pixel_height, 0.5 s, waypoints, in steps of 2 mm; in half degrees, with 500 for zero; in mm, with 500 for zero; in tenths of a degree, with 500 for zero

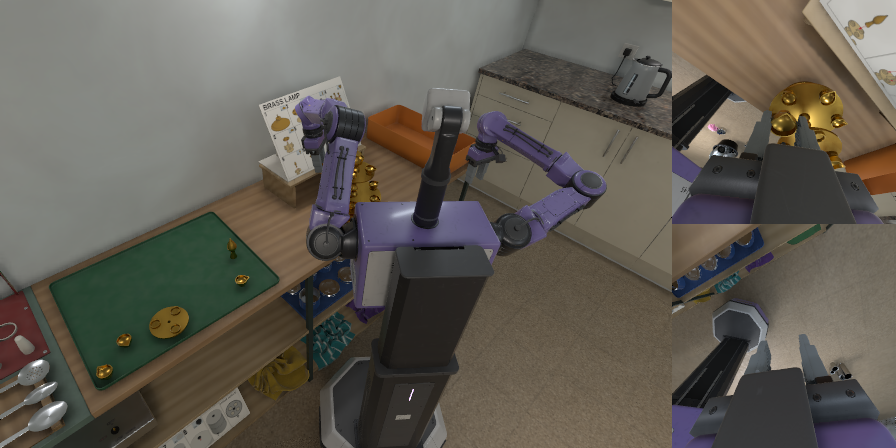R 528 803 1169, 0 100 0, 88 0 48, 42. L -24 797 1200, 19 98 -7, 25 2 97, 36. Base. Camera 1832, 3 67 74, 100 -4 0

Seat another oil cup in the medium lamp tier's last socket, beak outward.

R473176515500500500500 L339155522502502499490 B500500500
